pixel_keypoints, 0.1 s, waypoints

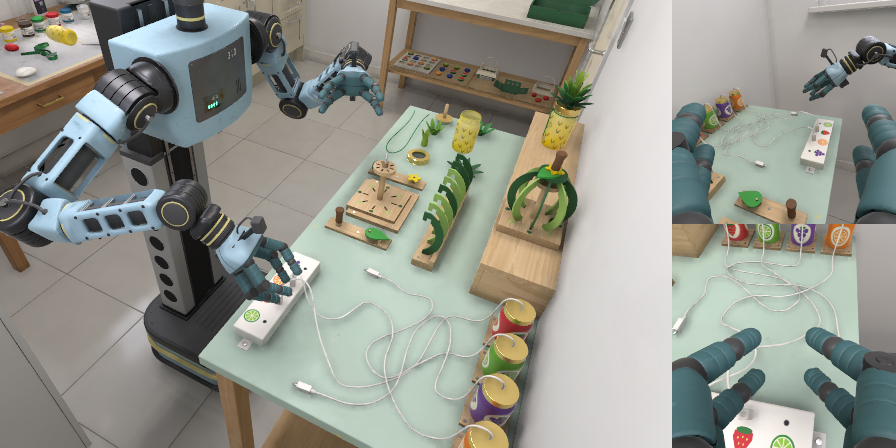R -93 105 830, 72 62 29, -27 65 -71, 32, tips 18 -24 131, 19 24 131, -19 24 131, -19 -24 131. L 35 -278 1068, -7 71 -70, -100 -5 5, 112, tips 19 66 131, 19 -66 131, -19 -66 131, -19 66 131. Base. Camera 794, 7 -75 -66

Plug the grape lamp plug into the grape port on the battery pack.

R413550442464604460453638458t500500500i500500500m500500500r500500500 L516281500486317500542320500 B500500500
